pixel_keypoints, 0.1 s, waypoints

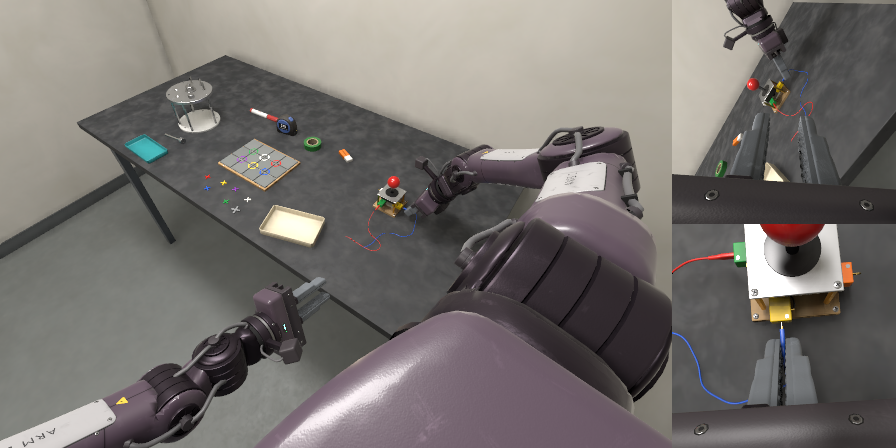R 211 -38 961, -39 34 86, 61 -61 51, 3. L -29 123 623, 65 -37 66, 20 92 33, 22. Camera 736, 0 -65 -76

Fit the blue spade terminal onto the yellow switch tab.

R596449505568477506570473502 L433654502486612502481583502
